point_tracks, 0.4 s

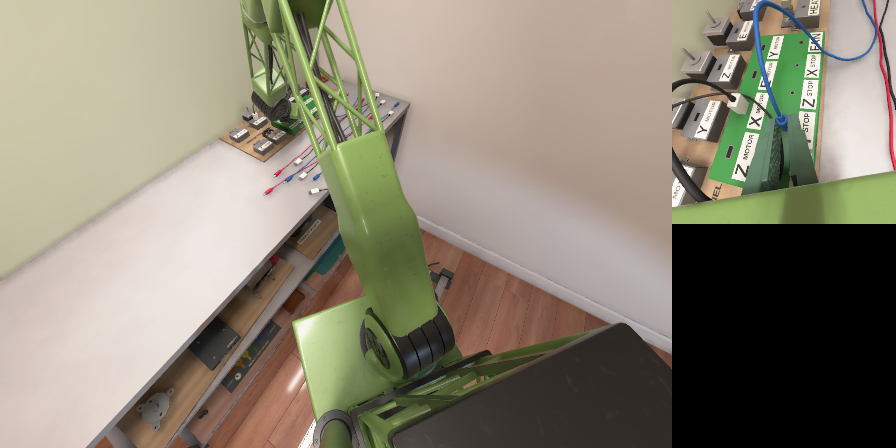R -164 -451 1018, 19 -24 95, 97 21 -14, 11. Base. Head -20 55. Camera 632, 0 -57 -82
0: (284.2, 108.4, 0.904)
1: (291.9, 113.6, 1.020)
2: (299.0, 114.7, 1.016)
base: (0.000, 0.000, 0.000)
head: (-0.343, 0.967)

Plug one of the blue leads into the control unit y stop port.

0: (284.4, 109.0, 0.906)
1: (290.9, 113.9, 1.023)
2: (300.2, 115.3, 1.017)
head: (-0.341, 0.967)
